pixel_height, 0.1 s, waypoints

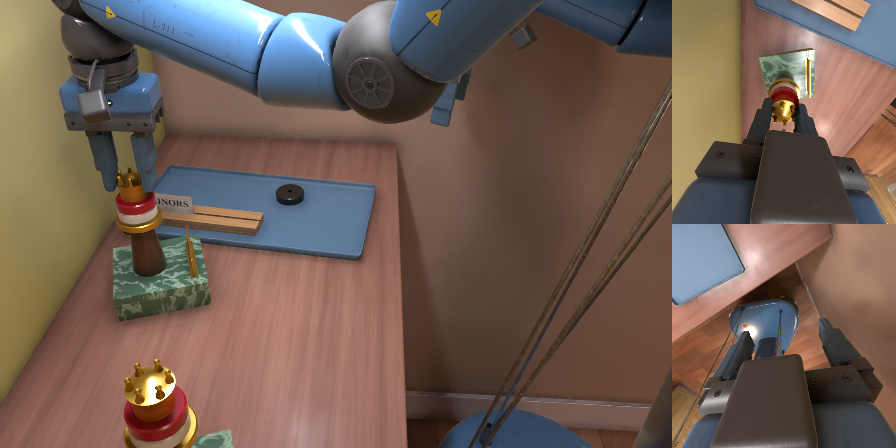R 181 415 900, -8 100 3, 38 0 93, 94. L -241 386 627, 0 100 0, 100 0 -3, 34. Camera 561, 0 58 81, 100 -1 0

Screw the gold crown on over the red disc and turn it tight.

R448103146500500500500 L130161193500501500521
